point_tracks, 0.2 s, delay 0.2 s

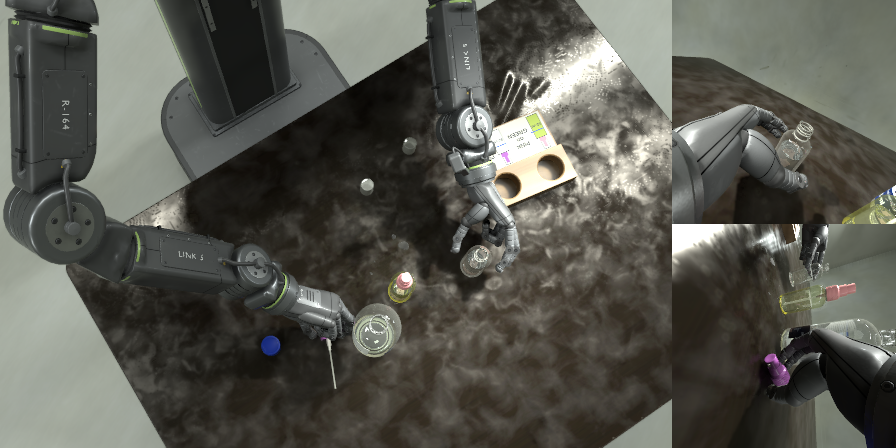R -15 170 1268, 14 70 70, 99 -14 -6, 31, tips 13 18 104, 20 61 105, 5 61 105, -9 34 55, -18 33 50. L 226 50 1258, -35 91 21, -92 -37 9, 61, tips 13 -2 104, 20 -76 105, 5 -76 105, -8 -34 55, -18 -33 50. Base. Camera 1287, 0 -24 -97
0: (313.3, 280.7, 1.185)
1: (309.6, 332.1, 1.270)
2: (341.0, 327.9, 1.267)
3: (0.013, 0.018, 0.104)
4: (0.020, 0.061, 0.105)
5: (0.005, 0.061, 0.105)
6: (-0.009, 0.034, 0.055)
7: (-0.018, 0.033, 0.050)
10: (507.9, 184.7, 1.233)
11: (453.8, 245.2, 1.262)
12: (502.2, 264.7, 1.255)
13: (0.013, -0.002, 0.104)
14: (0.020, -0.076, 0.105)
15: (0.005, -0.076, 0.105)
16: (-0.008, -0.034, 0.055)
17: (-0.018, -0.033, 0.050)
base: (0.000, 0.000, 0.000)

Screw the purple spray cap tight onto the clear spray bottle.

0: (313.3, 280.7, 1.185)
1: (314.1, 331.5, 1.269)
2: (336.6, 328.5, 1.267)
3: (0.013, 0.025, 0.104)
4: (0.020, 0.052, 0.105)
5: (0.005, 0.053, 0.105)
7: (-0.018, 0.033, 0.049)
10: (507.8, 184.8, 1.233)
11: (458.8, 247.3, 1.261)
12: (497.1, 262.7, 1.255)
13: (0.013, -0.012, 0.104)
14: (0.020, -0.067, 0.105)
15: (0.005, -0.067, 0.105)
16: (-0.008, -0.034, 0.056)
